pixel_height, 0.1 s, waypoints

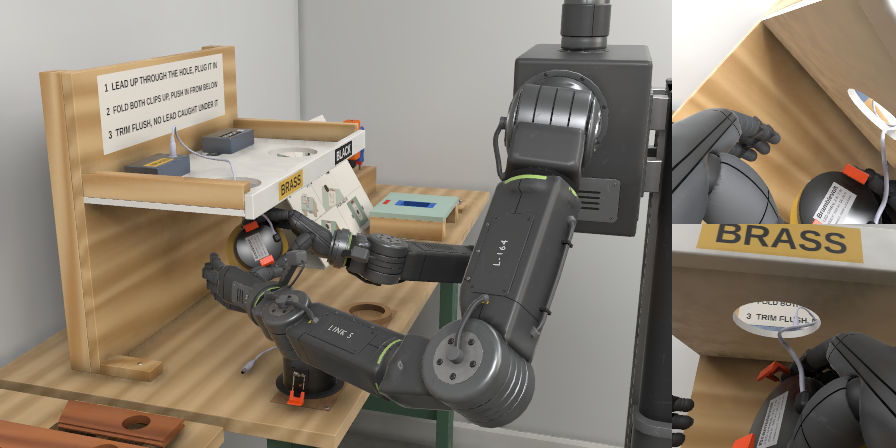R -125 398 1250, -91 30 -27, -40 -80 46, 71, tips 4 -3 104, 15 79 106, 5 83 106, -9 85 103, -24 87 86. L -135 405 1179, 11 0 99, 99 8 -11, 81, tips 13 19 100, 18 -94 102, 3 -94 103, -11 -95 99, -23 -92 83. Base. Camera 588, 0 28 96, 100 1 0

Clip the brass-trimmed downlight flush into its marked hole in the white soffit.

R251234205461491499485t503533500i499485501m500487500r501494501l500501500 L221266180520526488500t500498501i500501500r500500500 B501500500
